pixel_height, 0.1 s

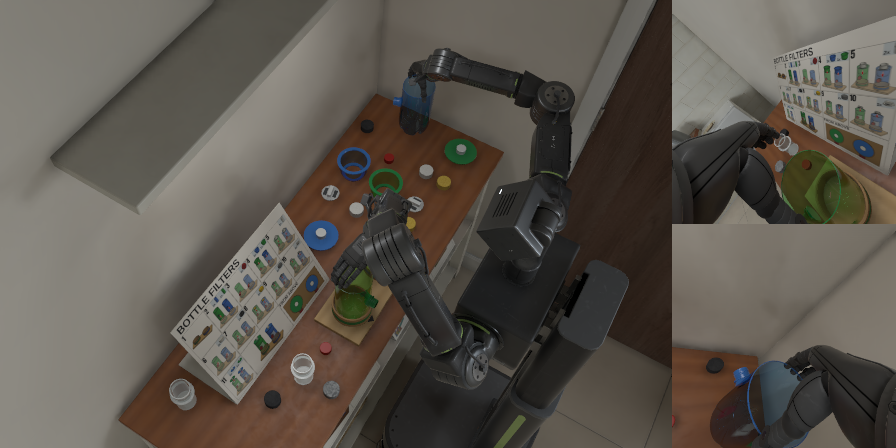R 240 1462 1375, 0 100 0, -30 0 95, 81, tips 12 -10 103, 18 88 104, 3 89 105, -10 85 102, -23 84 88. L 48 1457 788, 0 100 0, 76 0 65, 81, tips 13 20 97, 18 -99 98, 3 -100 99, -10 -100 96, -23 -97 79. Base. Camera 1704, 0 85 53, 100 0 0

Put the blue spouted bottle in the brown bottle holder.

R416087245500496500491t500511503i500494502m500499500r500498501l500501499 L351262252500507500500t500500500m500500500r500500500l500499500 B500500500
